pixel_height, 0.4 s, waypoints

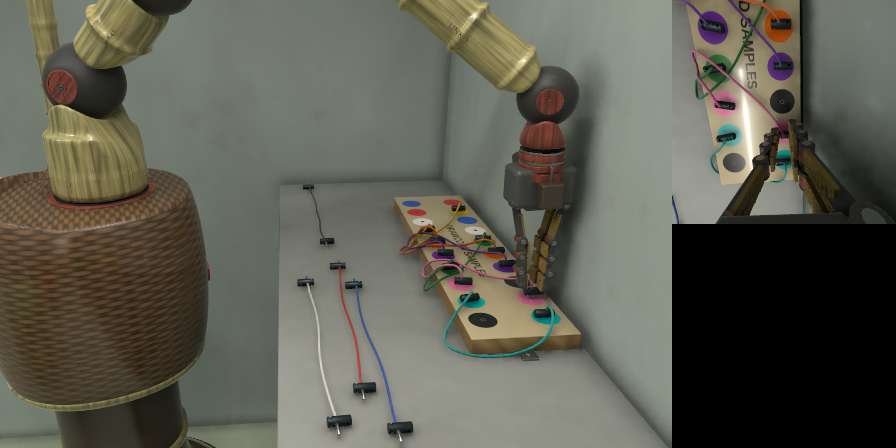R 306 412 805, 5 100 0, 99 -5 9, 14. Base. Camera 475, 0 37 93, 100 0 0

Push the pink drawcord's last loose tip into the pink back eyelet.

R524284044501500501499 B500500500
